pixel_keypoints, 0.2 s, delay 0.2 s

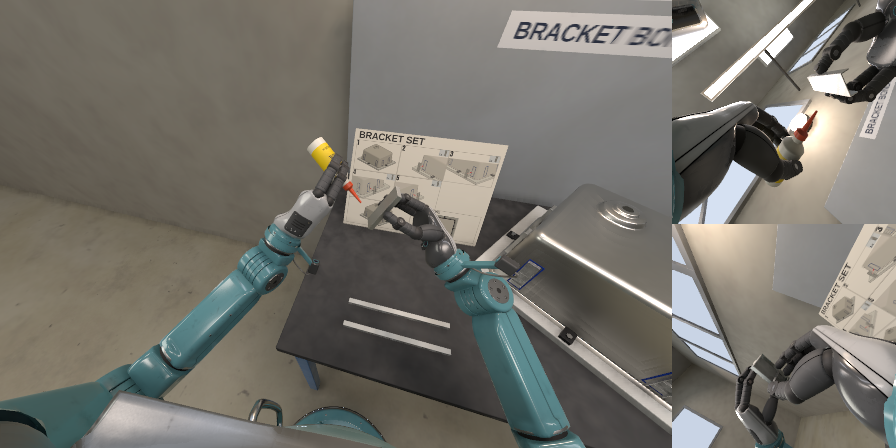R 95 -27 422, -89 -33 -30, 5 -74 67, 21, tips 15 27 124, 21 64 125, 4 64 125. L -1 -95 431, 40 -81 42, -39 26 88, 30, tips 16 -23 124, 21 -67 125, 4 -68 126. Base. Head 10 48. Camera 1387, 0 -67 -74

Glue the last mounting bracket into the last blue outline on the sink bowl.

R604509500554484512552468488t501514496i500492498m500495498 L480525504504447489513435519t500491499i500505499m500503499 B500500500 E500500
